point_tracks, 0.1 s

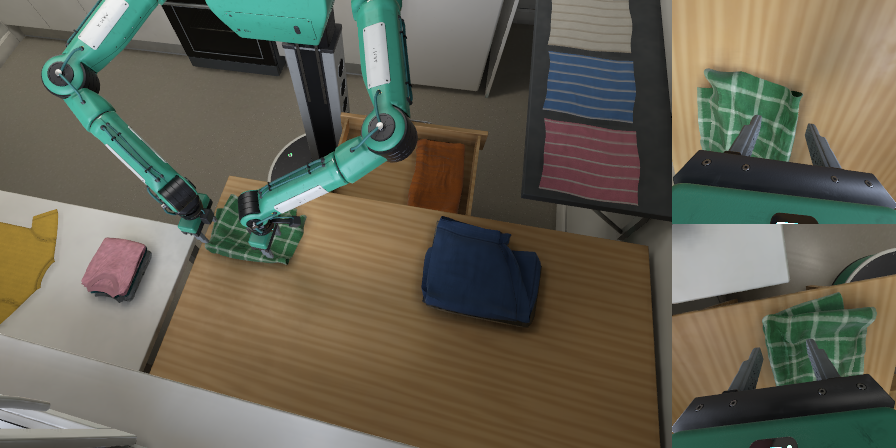R -375 15 1257, 10 43 90, 23 -89 40, 60. L -178 55 1216, 10 44 89, -24 88 -41, 60. Base. Camera 1984, -9 -43 -90
0: (191.1, 209.2, 1.150)
1: (202.6, 240.3, 1.241)
2: (212.1, 216.2, 1.273)
10: (261.6, 224.0, 1.109)
11: (268.0, 255.3, 1.200)
12: (276.4, 229.9, 1.233)
base: (0.000, 0.000, 0.000)

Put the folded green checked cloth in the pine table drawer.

0: (191.2, 209.9, 1.151)
1: (202.9, 240.8, 1.242)
2: (212.3, 216.6, 1.274)
10: (261.5, 224.6, 1.110)
11: (267.9, 255.6, 1.201)
12: (276.3, 230.2, 1.233)
